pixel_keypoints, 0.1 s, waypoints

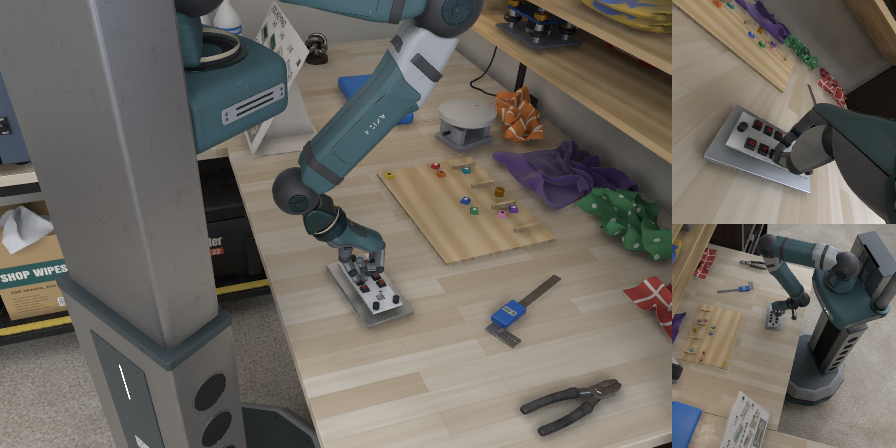R 44 96 1087, -1 81 59, 99 -9 14, 0, tips 14 41 123, 16 55 125, 6 44 74. Base. Camera 761, 2 -81 -59

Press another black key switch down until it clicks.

R526497499517576499530574499t501502499i501495498m500500498 B500500500
